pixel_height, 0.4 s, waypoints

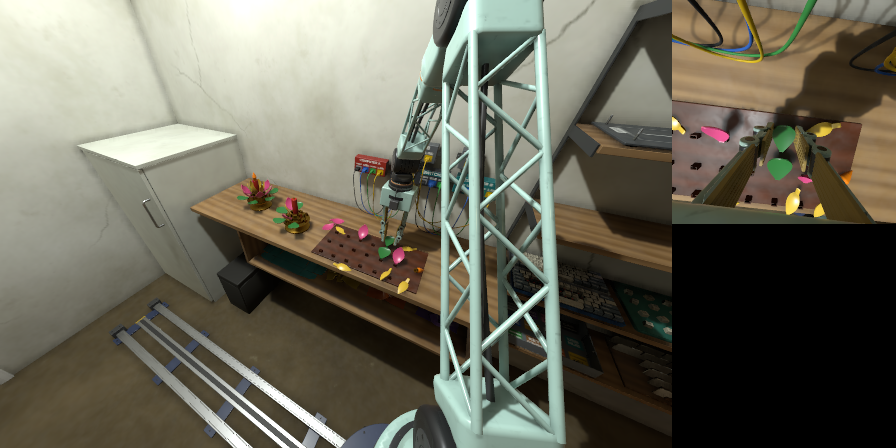R 237 629 746, -2 100 -4, 87 -1 -49, 41. Base. Head -20 37. Camera 682, 0 60 80, 100 0 0

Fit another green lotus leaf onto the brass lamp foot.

R390234067500500500498 B500500500
